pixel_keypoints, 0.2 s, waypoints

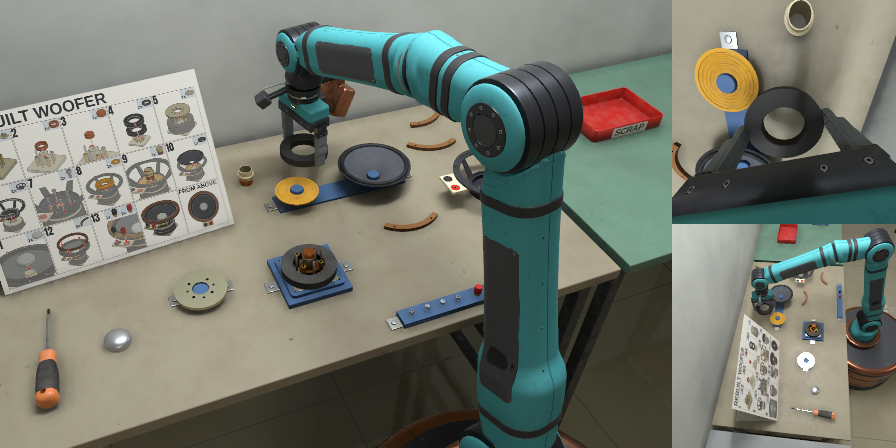R -67 -159 1437, -2 75 67, -61 -54 58, 100. Camera 901, 3 -75 -66

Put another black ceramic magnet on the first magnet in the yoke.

R468327454484425457453385456
